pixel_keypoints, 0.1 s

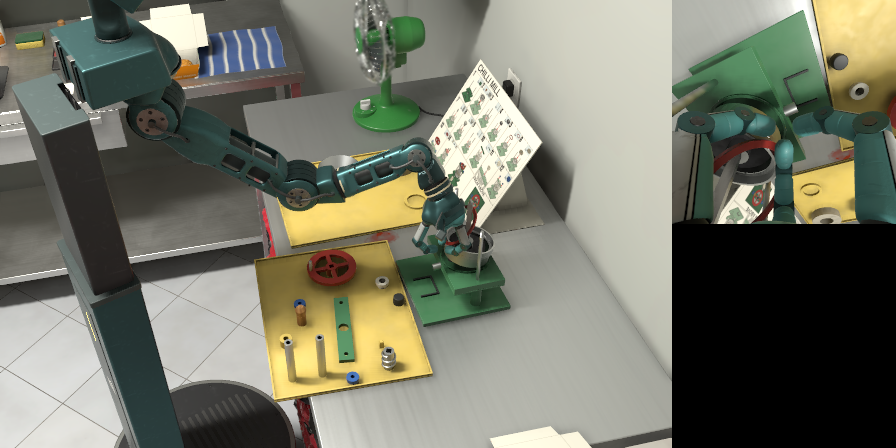R 237 58 1803, 5 76 64, -77 -38 51, 19, tips 0 -18 136, 16 9 137, -15 9 136. Base. Camera 1356, -4 -76 -64

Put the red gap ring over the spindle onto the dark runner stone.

R606473499612541498595529500i500500500m495502503 B500500500
